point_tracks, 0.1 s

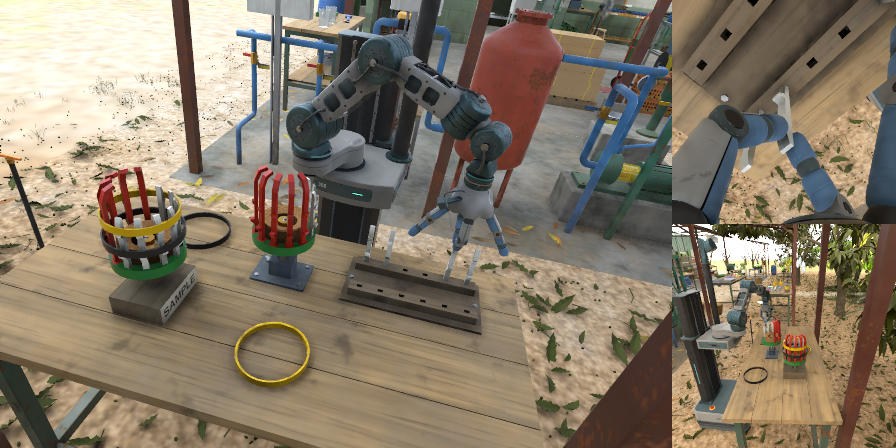R 293 45 999, -10 82 56, 23 -53 82, 2, tips 0 -9 156, 108 0 151, 0 13 156, -108 0 150. Base. Camera 714, 10 -82 -56
0: (470.7, 198.9, 0.932)
1: (456.5, 244.2, 0.990)
2: (456.4, 238.9, 1.008)
3: (0.000, -0.009, 0.156)
4: (0.108, 0.000, 0.151)
5: (0.000, 0.013, 0.156)
6: (-0.108, 0.000, 0.150)
base: (0.000, 0.000, 0.000)

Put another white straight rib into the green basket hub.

0: (471.2, 181.5, 0.908)
1: (456.3, 228.5, 0.967)
2: (456.8, 224.1, 0.984)
3: (0.000, 0.003, 0.149)
4: (0.104, 0.000, 0.153)
5: (0.000, -0.006, 0.145)
6: (-0.106, 0.000, 0.153)
